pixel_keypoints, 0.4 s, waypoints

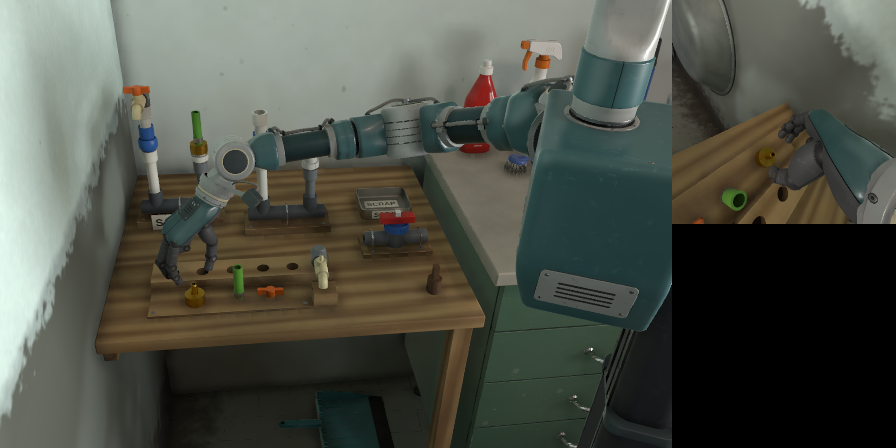R -261 84 1171, -2 83 55, -82 30 -49, 46, tips 15 16 124, 24 77 125, 6 78 126, -10 40 66, -21 39 60. Base. Camera 793, 3 -84 -54

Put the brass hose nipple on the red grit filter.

R351501511375572510340592508t500500500m500499500r500500500l500500500 B500500500
